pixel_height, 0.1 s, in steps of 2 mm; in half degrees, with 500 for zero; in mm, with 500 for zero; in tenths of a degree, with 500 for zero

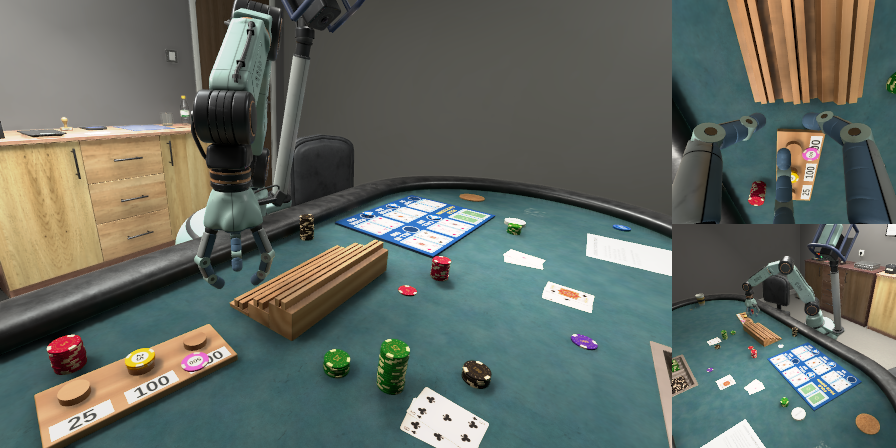R -152 292 523, 0 100 1, 26 1 -96, 49, tips 0 -32 147, 28 16 147, -28 16 147. Base. Camera 1148, 2 35 94, 100 -5 0

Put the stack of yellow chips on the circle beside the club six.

R207288425499500501499t500500500i500500500m500500500 B500500500
